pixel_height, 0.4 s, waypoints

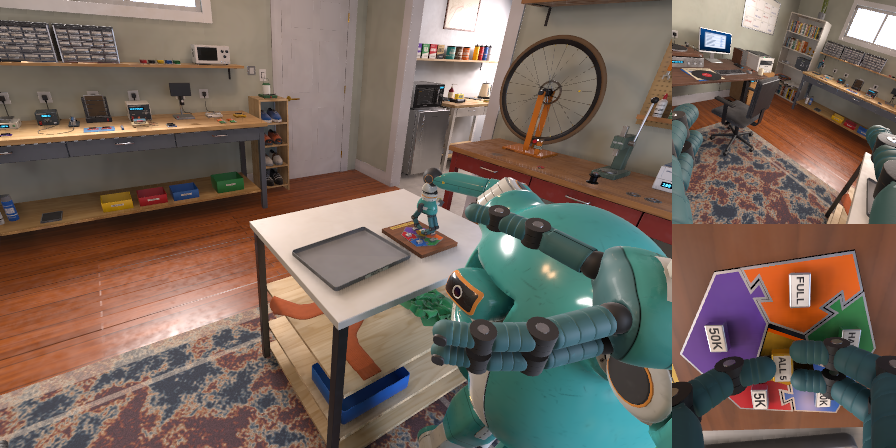R 381 652 1242, -1 100 0, 55 0 -84, 9, tips 0 -14 129, 12 12 130, -12 12 130. L 116 153 233, -90 7 42, 40 -24 89, 126, tips 0 75 145, 12 -74 147, -12 -74 147. Base. Camera 693, 2 45 89, 100 -5 0

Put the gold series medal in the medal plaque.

R421233031499500499491t500517488i500484490m500485491 L470267539
